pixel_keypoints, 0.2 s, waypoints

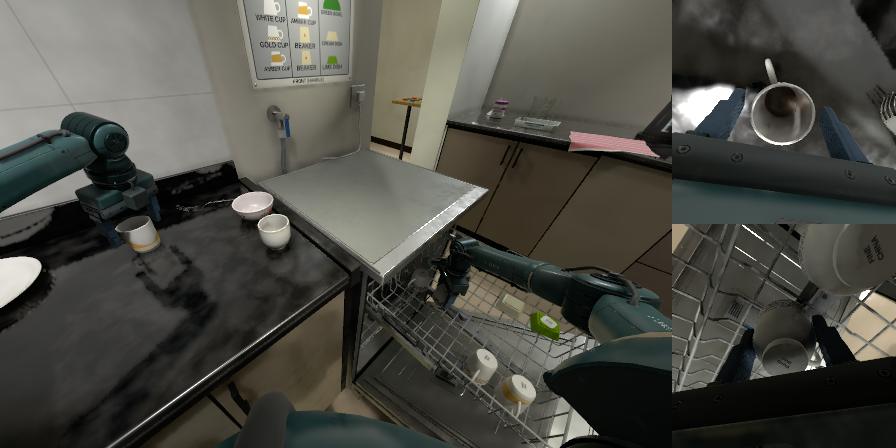R 363 239 754, 0 80 60, 5 -60 80, 62. L -449 7 504, -25 74 63, 26 -57 78, 83. Base. Head -14 37. Camera 1225, 0 -80 -60

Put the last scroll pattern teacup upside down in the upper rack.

R617569502609619507602593496 L282436502 B500500500 E501500
